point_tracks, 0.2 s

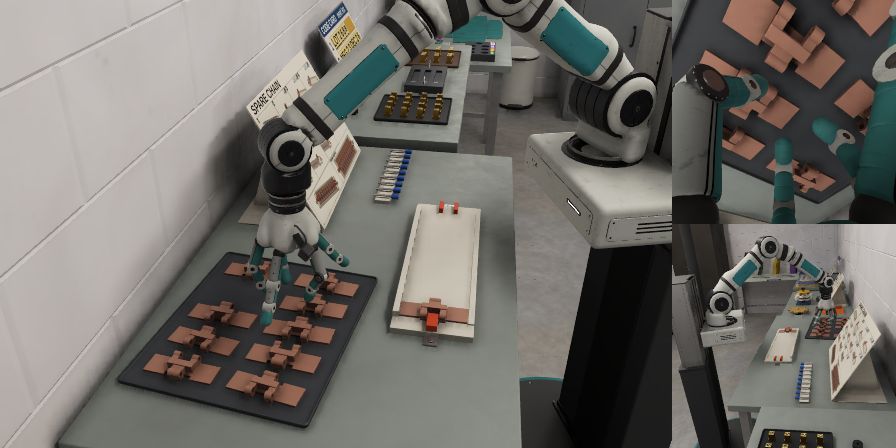R -75 106 1109, 1 89 45, -82 -25 51, 53, tips 0 -34 147, 108 -36 133, 21 28 147, -20 28 147, -107 -35 135. Base. Camera 703, -2 -87 -50
0: (287.4, 222.1, 1.055)
1: (308.1, 292.6, 1.091)
2: (273.5, 279.6, 1.128)
3: (0.000, -0.034, 0.147)
4: (0.108, -0.036, 0.133)
5: (0.021, 0.028, 0.147)
6: (-0.020, 0.028, 0.147)
7: (-0.107, -0.035, 0.135)
base: (0.000, 0.000, 0.000)

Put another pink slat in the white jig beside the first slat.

0: (250.0, 222.3, 1.058)
1: (270.9, 292.8, 1.093)
2: (238.3, 279.4, 1.130)
3: (0.000, -0.035, 0.147)
4: (0.112, -0.037, 0.129)
7: (-0.110, -0.036, 0.131)
